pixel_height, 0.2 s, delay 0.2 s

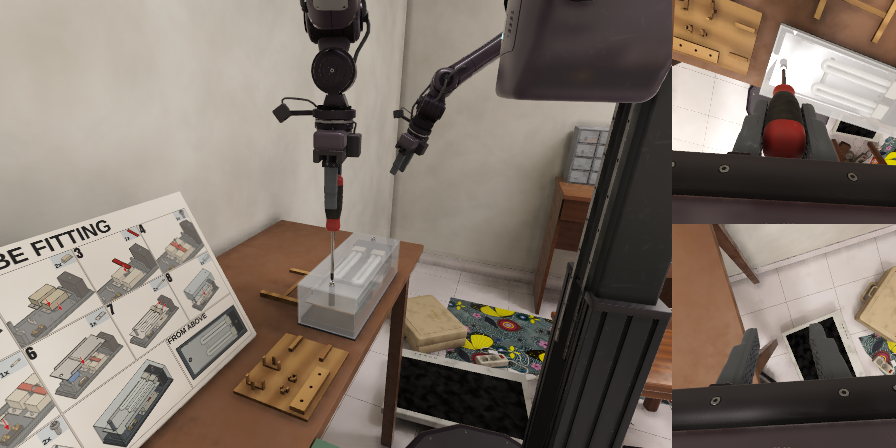R 201 251 1179, -34 91 25, 58 0 81, 46. L -2 191 640, 0 100 0, 16 0 99, 29. Base. Camera 454, 1 35 94, 100 -2 0

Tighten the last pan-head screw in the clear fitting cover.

R397168204 L332198263500405500491 B500500500
